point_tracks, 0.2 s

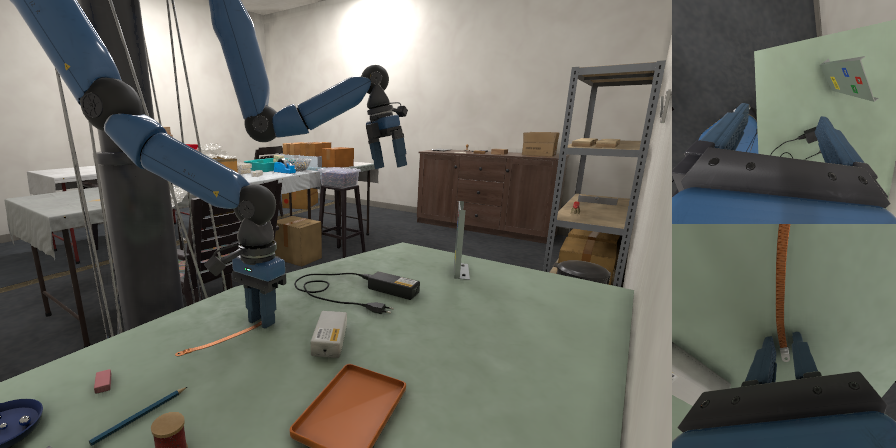R -145 182 758, 0 97 26, -82 -14 55, 26. L 149 -169 1077, 21 96 20, 47 8 -88, 94. Base. Camera 383, 0 -97 -26
0: (257.2, 258.2, 0.727)
1: (269.1, 319.5, 0.745)
2: (252.3, 313.1, 0.770)
10: (380.8, 118.3, 1.053)
11: (401.6, 161.0, 1.027)
12: (377.1, 163.2, 1.127)
base: (0.000, 0.000, 0.000)

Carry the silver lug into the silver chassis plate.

0: (259.5, 259.6, 0.726)
1: (271.0, 321.0, 0.744)
2: (253.9, 314.3, 0.770)
10: (383.7, 119.1, 1.049)
11: (404.4, 162.1, 1.024)
12: (379.6, 164.0, 1.124)
base: (0.000, 0.000, 0.001)
